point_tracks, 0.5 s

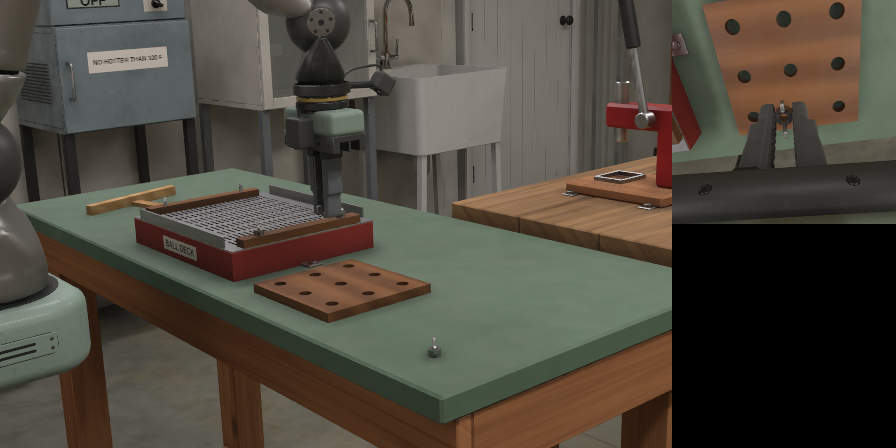R -11 -23 1165, 5 97 24, 56 17 -81, 13. Base. Camera 369, -5 -97 -24
0: (321.5, 107.8, 1.137)
1: (319.1, 202.6, 1.178)
2: (333.7, 206.7, 1.152)
base: (0.000, 0.000, 0.000)

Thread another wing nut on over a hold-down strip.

0: (267.6, 102.3, 1.222)
1: (265.6, 192.5, 1.253)
2: (280.4, 192.6, 1.249)
